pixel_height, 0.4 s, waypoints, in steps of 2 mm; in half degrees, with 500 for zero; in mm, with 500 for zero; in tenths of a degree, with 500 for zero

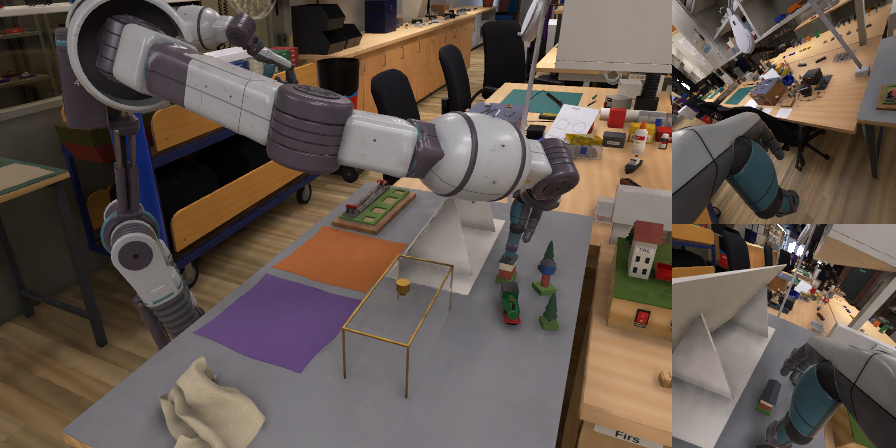R 376 537 994, -15 98 9, 52 1 85, 79, tips 21 9 153, 33 108 155, 9 107 154. L -207 378 1847, 0 100 0, -90 0 -44, 35, tips 21 -20 153, 21 -96 155, 9 -54 93. Base. Camera 1506, -1 44 90, 100 3 0

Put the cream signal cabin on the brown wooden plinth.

R511246469500500500488t500510500i500495500m500494500 L280094564500500500500t500500500i500500500m500500499 B500500500
